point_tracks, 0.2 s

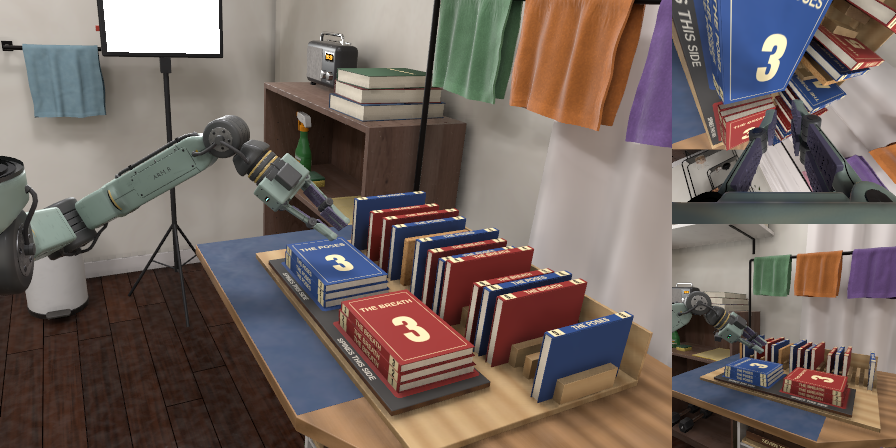R -6 4 1006, 76 64 11, 55 -72 42, 19. Base. Camera 526, 5 -93 -36
0: (280.6, 181.8, 0.993)
1: (325.6, 233.0, 0.998)
2: (337.5, 217.5, 1.015)
base: (0.000, 0.000, 0.000)

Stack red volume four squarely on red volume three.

0: (299.6, 174.3, 0.973)
1: (345.2, 226.5, 0.983)
2: (355.2, 211.5, 1.004)
